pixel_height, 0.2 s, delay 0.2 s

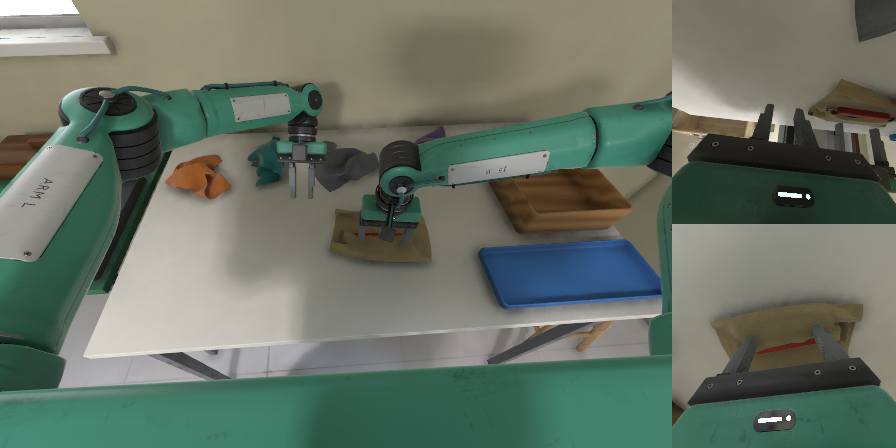R 106 527 354, -1 100 0, -100 -1 6, 85. L -83 501 469, -4 77 -64, 100 0 -6, 30. Head -3 53. Camera 571, 0 80 60, 100 0 0

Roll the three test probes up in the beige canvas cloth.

R381222038 L301192069
